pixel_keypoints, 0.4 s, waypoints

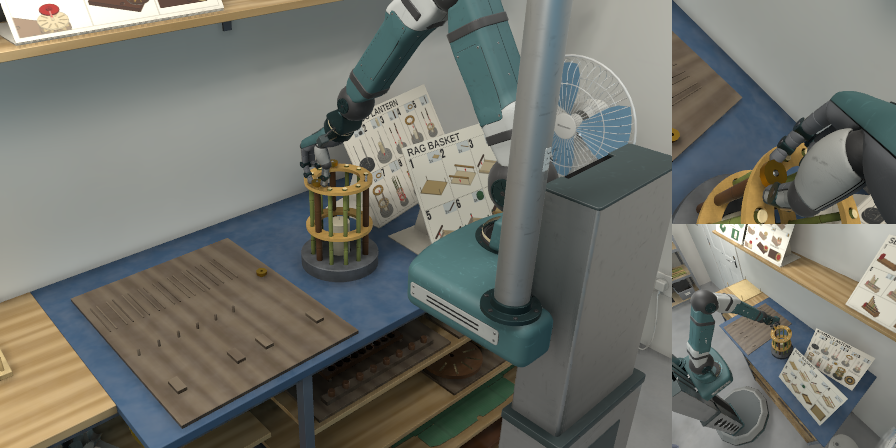R -44 -100 1565, 2 87 48, -67 -35 66, 10, tips 9 29 124, 20 62 126, 7 45 69. Base. Camera 1764, -2 -88 -48

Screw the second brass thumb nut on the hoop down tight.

R478358500485437498474428501t505495500i496505500m500500499 B500500500
